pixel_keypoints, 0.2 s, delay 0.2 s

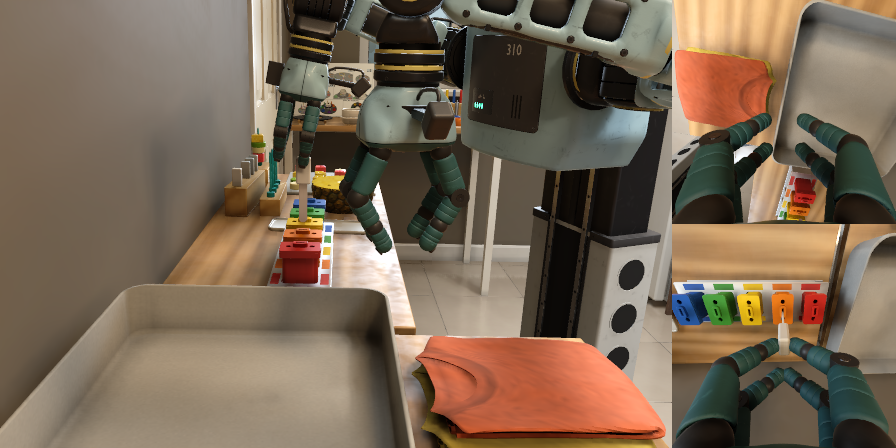R -64 -100 850, -20 95 26, 0 27 -96, 6, tips 18 -11 130, 19 11 130, -19 5 129, -19 -5 129. L 60 7 550, -2 96 29, -98 4 -17, 25, tips 19 21 131, 19 -21 131, -19 -20 131, -19 21 131. Base. Camera 367, 1 -96 -29

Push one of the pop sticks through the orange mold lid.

R470287504456409501454414508t500513494i500477488m500484491r500516491 L570314500537511499588508501t500499500i500500500m500500500r500499499 B500500500
